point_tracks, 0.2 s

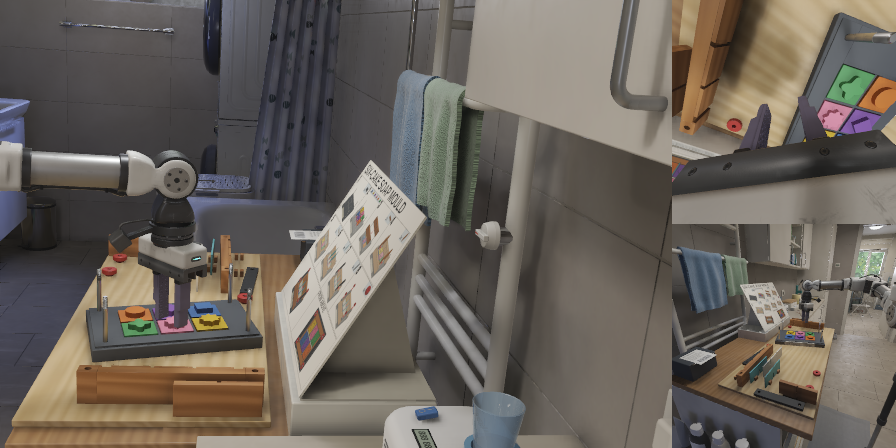R -259 142 1183, -7 96 26, -77 -22 60, 36. Camera 552, 7 -97 -25
0: (171.3, 240.4, 1.151)
1: (181.8, 318.9, 1.166)
2: (159.1, 308.3, 1.200)

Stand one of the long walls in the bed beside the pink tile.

0: (169.9, 243.7, 1.127)
1: (178.2, 324.5, 1.138)
2: (160.1, 312.3, 1.179)
